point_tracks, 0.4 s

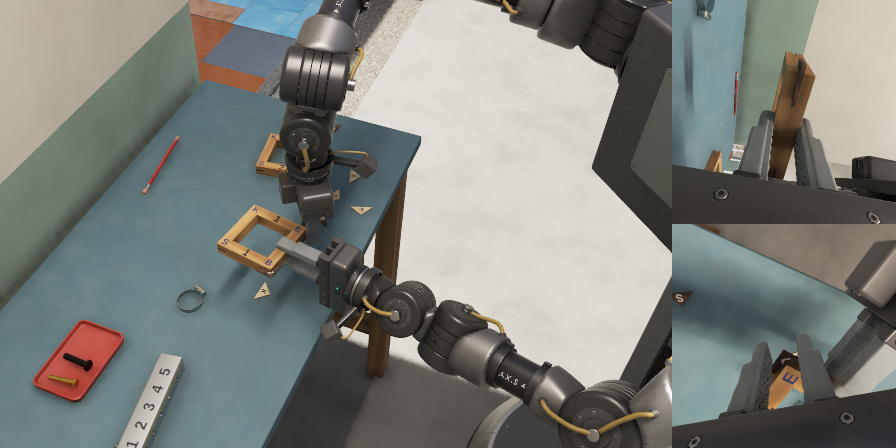R -39 7 1210, -1 69 72, 24 70 -67, 23. L -76 42 1185, -85 -38 36, 0 -69 -72, 19. Camera 1014, 1 -69 -73
0: (308.6, 170.8, 1.123)
1: (307.0, 217.9, 1.224)
2: (312.9, 237.5, 1.195)
10: (352.5, 282.5, 1.142)
11: (284.8, 242.0, 1.170)
12: (285.9, 258.9, 1.199)

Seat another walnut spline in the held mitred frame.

0: (308.6, 170.7, 1.123)
1: (307.0, 217.8, 1.224)
2: (312.9, 237.3, 1.195)
10: (352.6, 282.4, 1.142)
11: (285.2, 246.0, 1.177)
12: (285.7, 254.7, 1.192)
